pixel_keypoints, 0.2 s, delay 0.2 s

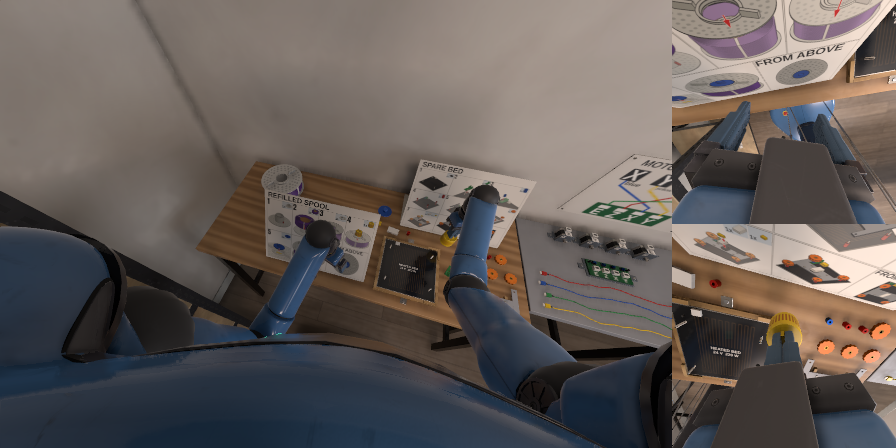R 449 37 866, 1 53 85, 99 -13 7, 5. L -19 122 761, 8 43 90, 80 51 -32, 92. Base. Camera 1729, 0 -53 -85

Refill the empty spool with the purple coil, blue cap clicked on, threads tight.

R605461489591490492595491488 L489535500 B500500500
